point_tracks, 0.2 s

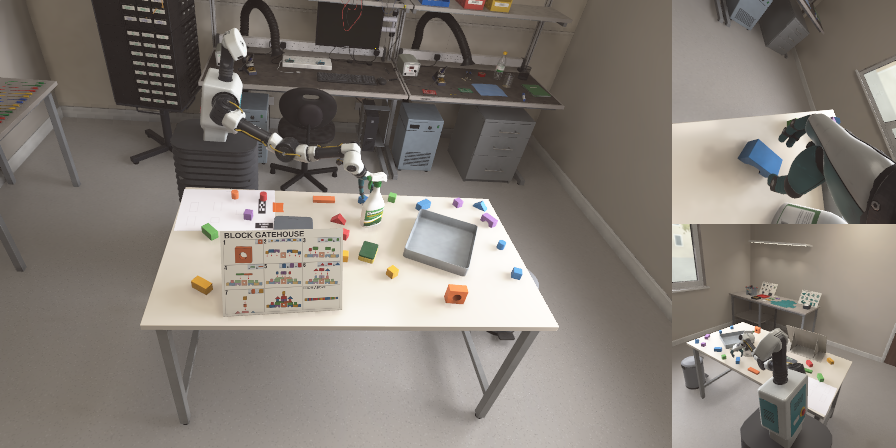R 150 -144 2069, 9 87 49, 71 -40 58, 51, tips 15 14 124, 24 80 125, 6 80 125, -10 40 66, -21 39 60. Base. Camera 1256, 10 -77 -63
0: (365.6, 168.7, 2.011)
1: (361.9, 195.1, 2.048)
2: (371.9, 189.8, 2.090)
3: (0.015, 0.014, 0.124)
4: (0.024, 0.080, 0.125)
5: (0.006, 0.080, 0.125)
6: (-0.010, 0.040, 0.066)
7: (-0.021, 0.039, 0.060)
base: (0.000, 0.000, 0.000)

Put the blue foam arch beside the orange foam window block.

0: (365.2, 174.0, 2.031)
1: (361.4, 200.1, 2.068)
2: (371.4, 194.8, 2.109)
3: (0.015, 0.013, 0.125)
4: (0.024, 0.079, 0.125)
6: (-0.010, 0.040, 0.067)
